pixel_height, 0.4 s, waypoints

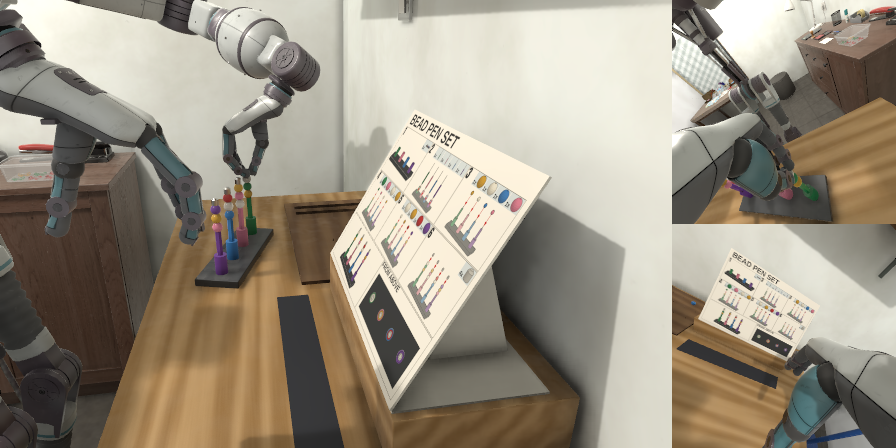R -226 193 499, 0 100 0, 100 0 -1, 119, tips 21 -14 152, 30 130 154, 6 130 155. L -204 306 1126, 0 100 0, 95 0 30, 0, tips 25 -49 153, 34 -70 155, 8 -66 153. Base. Camera 482, 0 37 93, 100 1 0

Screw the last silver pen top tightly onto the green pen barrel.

R123221289t500500500i500500500 L247167177500484500500t498494499i499505499m501500500 B500500500
